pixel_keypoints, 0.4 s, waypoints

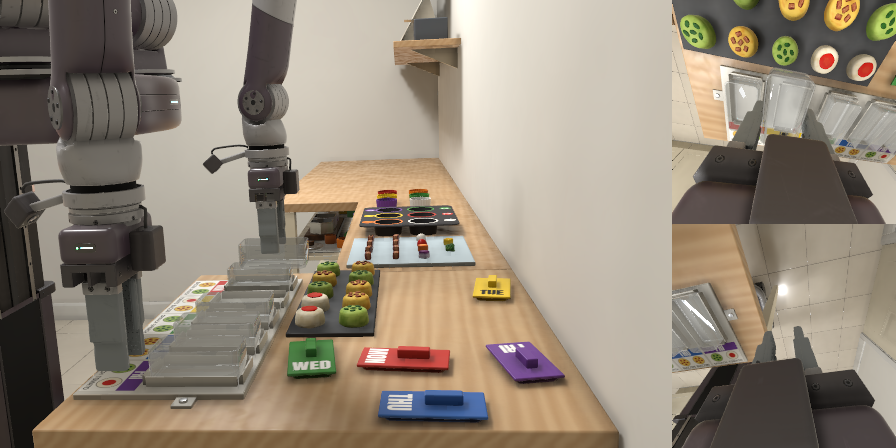R -200 116 632, 4 98 19, -9 19 -98, 28. L -101 28 1102, 5 98 19, -8 19 -98, 55. Base. Camera 330, -4 -98 -18

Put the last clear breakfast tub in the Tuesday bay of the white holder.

R271496499295671500275700500 L405439486405557488414542484 B500500500
